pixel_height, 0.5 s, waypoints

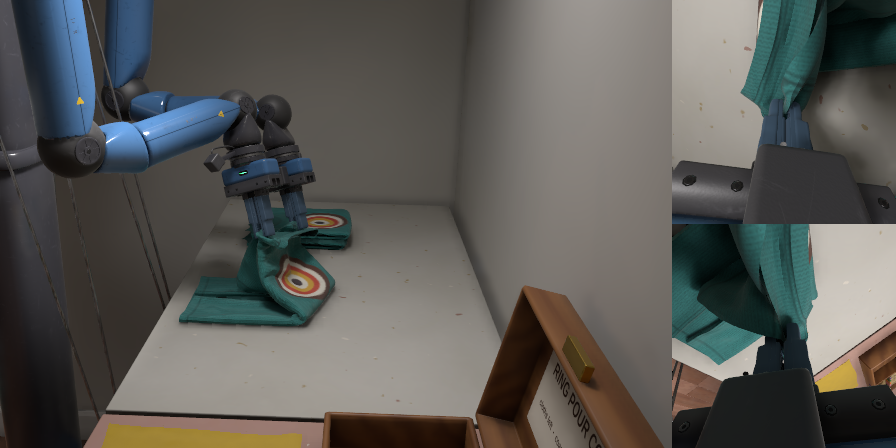R -120 434 1232, 25 92 -32, 88 -35 -32, 7. L -63 461 1355, 25 92 -31, -87 36 33, 4. Base. Camera 580, 1 32 95, 100 -2 0

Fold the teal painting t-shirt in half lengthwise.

R246255110515481500501 L272235099515481500496 B500500500
